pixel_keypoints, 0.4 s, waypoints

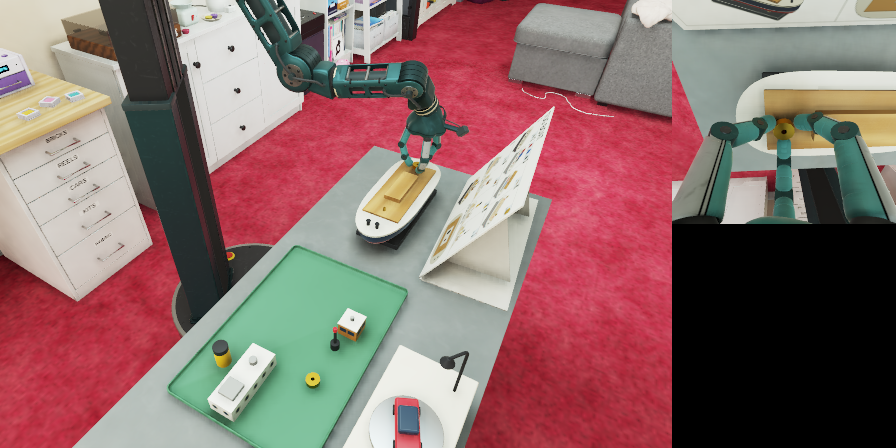R 213 -157 1152, -6 78 63, -86 28 -43, 26, tips 0 -20 153, 20 11 152, -18 10 153. Base. Camera 1516, 1 -75 -66

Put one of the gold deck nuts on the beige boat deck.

R587343502580401509581415490t500497499i500500500m497502499 B500500500
